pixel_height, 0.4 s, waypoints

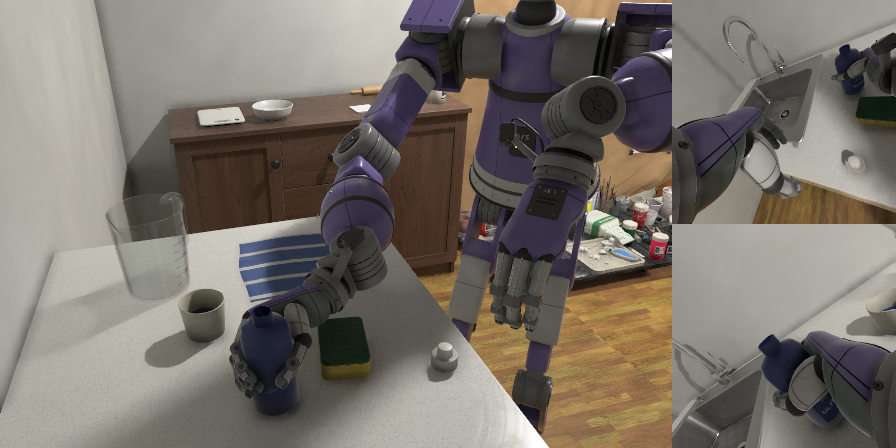R -94 454 518, -5 33 -94, -100 3 7, 18, tips 14 27 122, 20 63 123, 5 57 124, -12 69 121. L 199 377 555, 0 100 0, 57 0 82, 57, tips 15 -11 124, 21 -83 125, 4 -83 125, -12 -83 122. Camera 522, -1 44 90, 100 3 0

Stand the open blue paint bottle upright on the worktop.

R264377067500500500505t500497500i500503500m500503500r500503500 L517298145500500500501t500500500i500500500m500500500r500500500
